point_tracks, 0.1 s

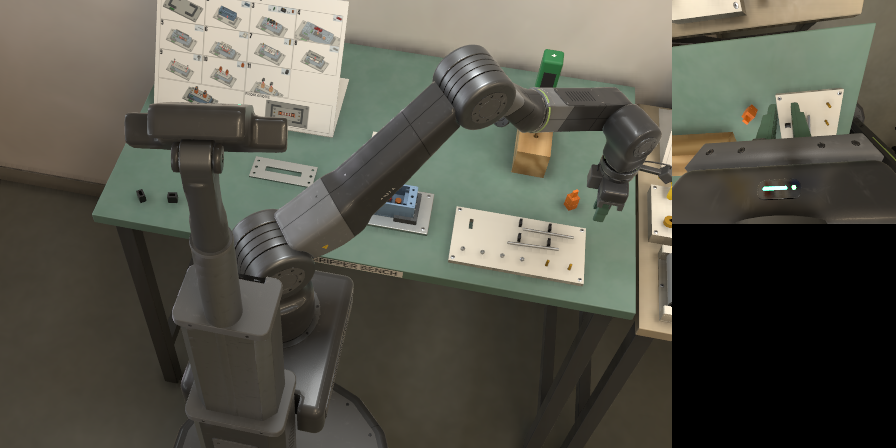R 522 -27 1694, -2 59 80, -21 78 -58, 19. Base. Camera 1432, 2 -60 -80
0: (615.8, 170.4, 1.597)
1: (599.1, 201.6, 1.705)
2: (598.4, 217.1, 1.682)
base: (0.000, 0.000, 0.000)

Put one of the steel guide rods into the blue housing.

0: (615.7, 169.4, 1.603)
1: (599.0, 200.9, 1.711)
2: (598.4, 216.2, 1.687)
base: (0.030, 0.000, 0.000)
